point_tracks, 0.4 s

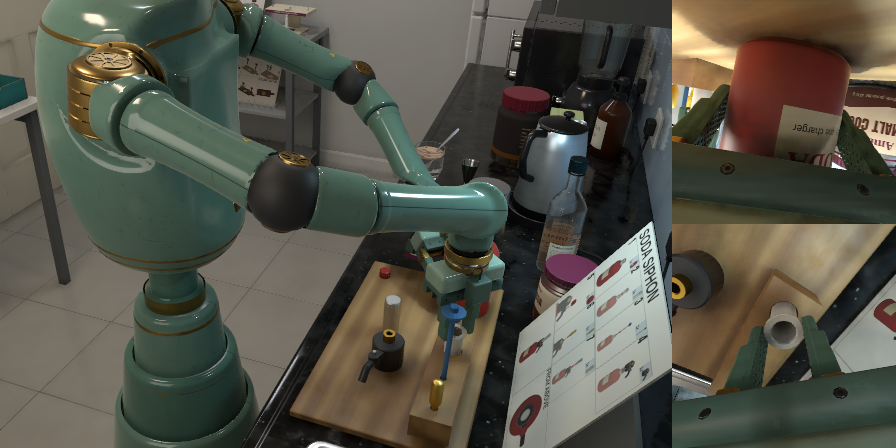R 187 162 1022, -3 87 50, 90 -19 39, 34. L 236 108 1193, 34 83 -45, 91 -18 37, 92. Base. Camera 740, 4 -87 -50
0: (465.5, 262.4, 0.963)
1: (440.8, 331.3, 1.012)
2: (469.5, 322.7, 1.033)
10: (437.6, 228.0, 1.247)
11: (490.5, 276.3, 1.214)
12: (438.4, 289.5, 1.173)
base: (0.000, 0.000, 0.000)

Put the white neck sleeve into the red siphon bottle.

0: (467.0, 254.2, 0.955)
1: (451.3, 321.3, 1.011)
2: (462.1, 318.1, 1.019)
10: (434.0, 224.7, 1.247)
11: (484.5, 273.5, 1.211)
12: (437.1, 285.4, 1.174)
